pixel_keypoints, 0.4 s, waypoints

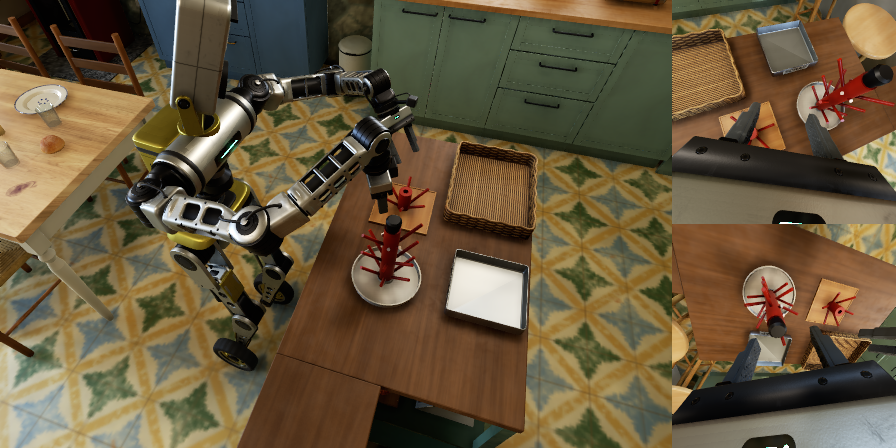R 103 -69 985, 16 48 86, -16 -85 51, 70. L 198 -199 1170, 43 85 31, -75 53 -40, 64. Base. Camera 1119, -2 -62 -78

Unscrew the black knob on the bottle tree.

R563437576560508556556467563 L552335500558404500579384500 B500500500
